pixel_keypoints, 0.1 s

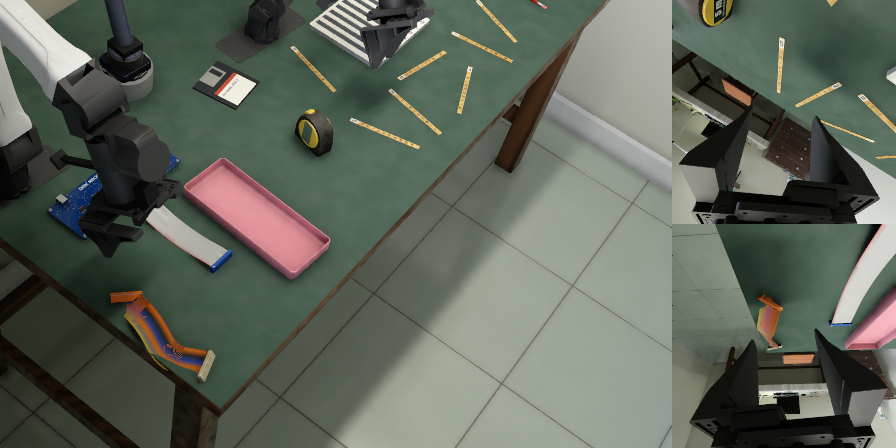R -322 17 1486, 17 77 61, 45 -61 65, 73. L 82 -305 1813, 19 92 35, 37 -40 84, 75. Camera 1337, 17 -60 -78

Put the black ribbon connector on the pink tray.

R268384511273508513309456509
